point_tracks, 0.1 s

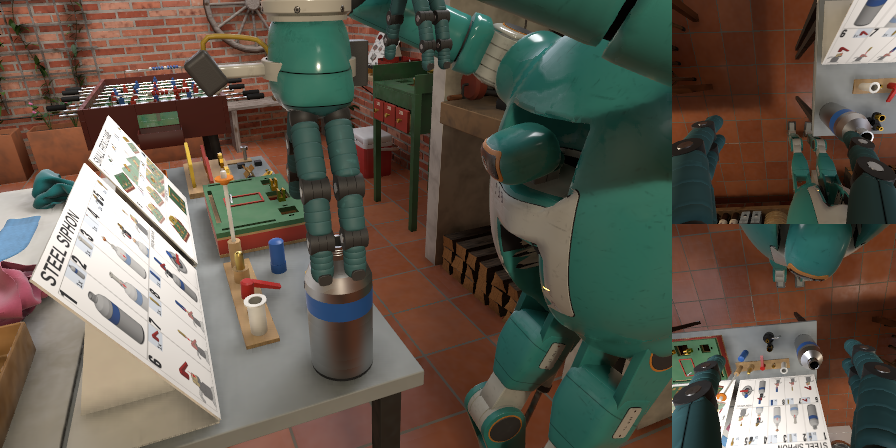R 106 -242 651, 4 90 43, 30 40 -87, 126, tips 0 -75 146, 12 73 147, -12 73 147. L -17 -7 375, 2 90 44, -26 -42 87, 126, tips 0 75 145, 12 -74 147, -12 -74 147. Base. Camera 501, -4 -90 -43
0: (412.8, -45.6, 0.600)
1: (389.3, 48.5, 0.715)
2: (435.4, 56.4, 0.588)
3: (0.000, -0.075, 0.146)
4: (0.012, 0.073, 0.147)
5: (-0.012, 0.073, 0.147)
10: (307.7, 59.6, 0.322)
11: (297.0, 183.9, 0.438)
12: (337.7, 258.7, 0.311)
13: (0.000, 0.075, 0.145)
14: (0.012, -0.074, 0.147)
15: (-0.012, -0.074, 0.147)
base: (0.000, 0.000, 0.000)

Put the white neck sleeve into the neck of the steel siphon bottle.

0: (394.0, -44.3, 0.595)
1: (369.8, 50.8, 0.706)
2: (420.6, 58.2, 0.587)
3: (0.000, -0.071, 0.146)
4: (0.012, 0.071, 0.147)
5: (-0.012, 0.071, 0.147)
10: (343.3, 89.6, 0.335)
11: (315.7, 194.2, 0.455)
12: (346.9, 283.3, 0.331)
